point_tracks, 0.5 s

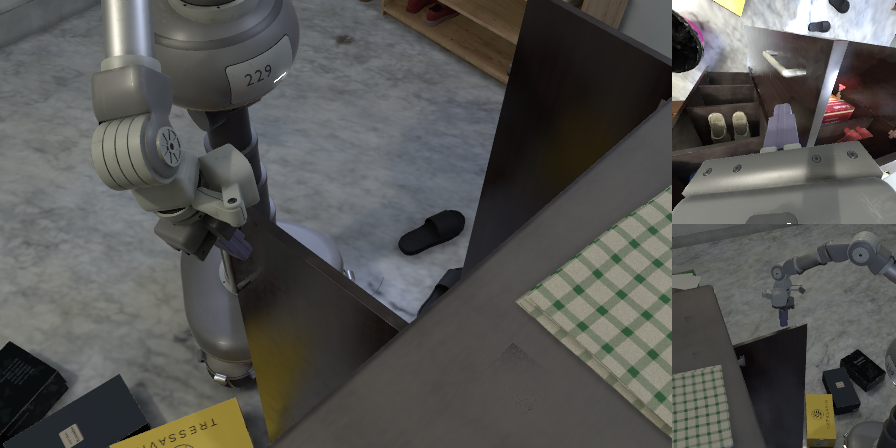R -125 30 871, 33 45 83, 46 -84 28, 0. Camera 1882, -1 -62 -78
0: (188.4, 201.1, 0.772)
1: (232.5, 253.5, 0.868)
2: (240.3, 240.0, 0.874)

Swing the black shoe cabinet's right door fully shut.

0: (200.2, 204.0, 0.791)
1: (242.8, 254.4, 0.888)
2: (250.3, 241.2, 0.893)
